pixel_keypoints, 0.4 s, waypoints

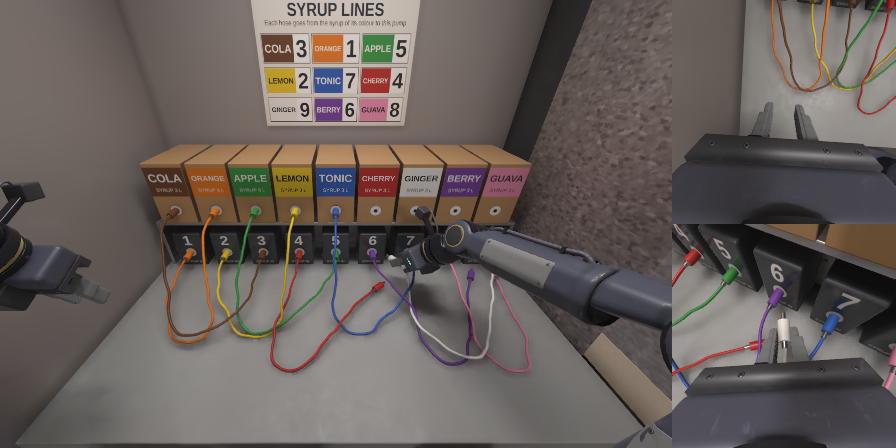R 165 98 678, -40 30 87, 83 -29 48, 16. L -386 110 394, 0 55 83, 100 0 0, 30. Base. Head 0 31. Camera 515, 0 -86 -52

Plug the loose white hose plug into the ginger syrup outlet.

R601503432570520466580518450 L167555501 B500500500 E500501
